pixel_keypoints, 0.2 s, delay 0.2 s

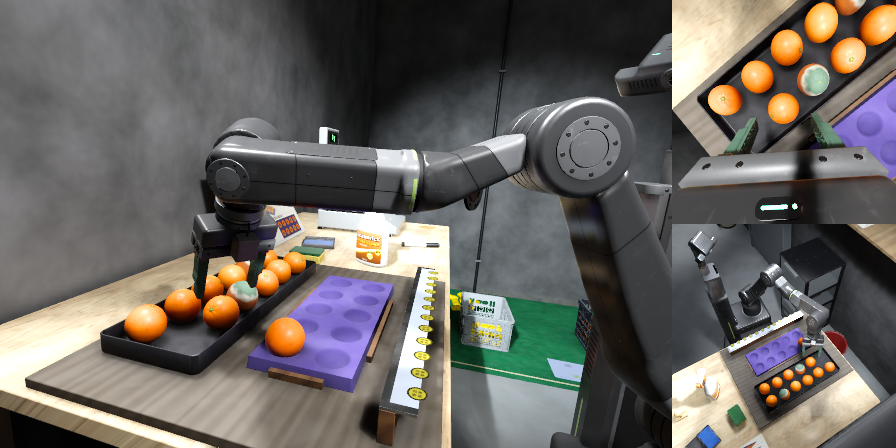R -173 94 575, -27 84 47, 78 -8 61, 76. Base. Camera 319, 5 -98 -19

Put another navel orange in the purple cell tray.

R396527535356627535414607530 B500500500
